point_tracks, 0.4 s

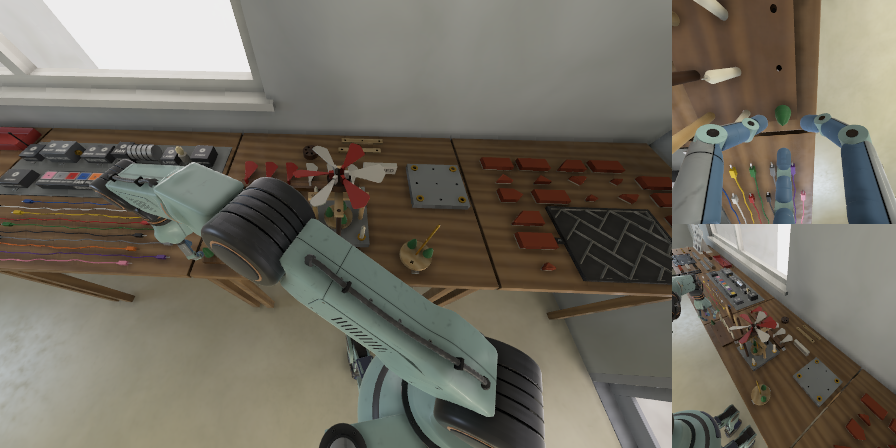R -393 58 637, 0 51 86, -60 69 -41, 44, tips 0 -30 147, 26 15 147, -26 15 147. Base. Camera 673, 0 -51 -86
0: (170.3, 221.2, 0.534)
1: (206.3, 235.3, 0.650)
2: (187.2, 251.6, 0.624)
3: (0.000, -0.030, 0.147)
4: (0.026, 0.015, 0.147)
5: (-0.026, 0.015, 0.147)
base: (0.000, 0.000, 0.000)

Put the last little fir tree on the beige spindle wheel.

0: (172.3, 222.6, 0.541)
1: (207.5, 236.1, 0.657)
2: (188.5, 252.3, 0.630)
5: (-0.025, 0.015, 0.147)
